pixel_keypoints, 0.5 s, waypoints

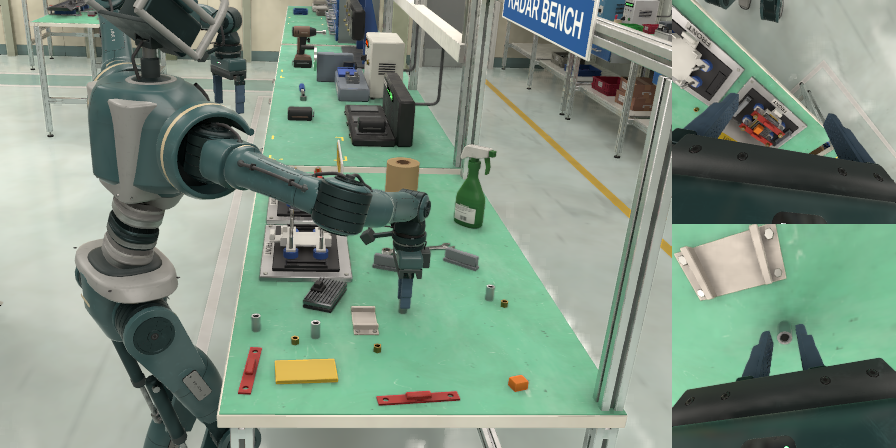R 143 155 1533, -3 92 39, -4 -39 92, 31. L -276 -310 1884, -3 92 39, -56 -34 75, 110. Base. Camera 1619, 3 -92 -39

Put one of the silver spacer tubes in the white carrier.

R571531500567613510566605491 L392250500 B500500500
